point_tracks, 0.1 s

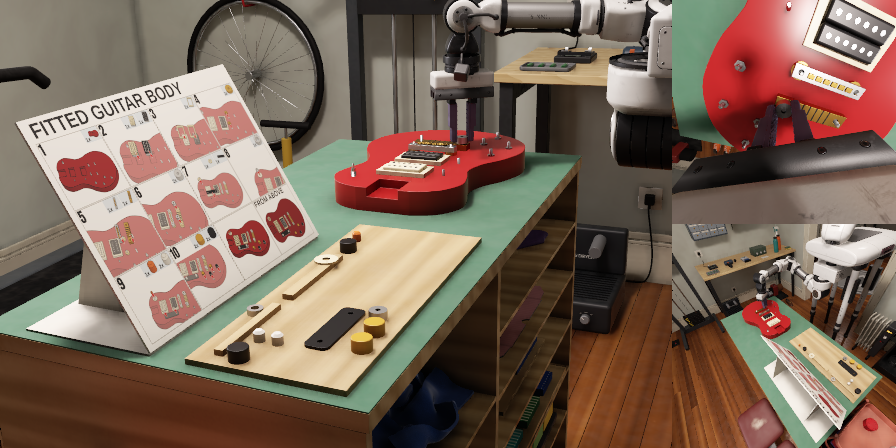R 239 -170 1645, 5 94 33, -99 7 -7, 20. Base. Camera 1335, -5 -94 -32
0: (460.8, 70.7, 1.606)
1: (471.2, 133.1, 1.646)
2: (450.3, 134.5, 1.643)
base: (0.000, 0.000, 0.000)

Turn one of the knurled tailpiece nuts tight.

0: (460.9, 70.7, 1.606)
1: (468.2, 134.3, 1.639)
2: (452.6, 133.5, 1.650)
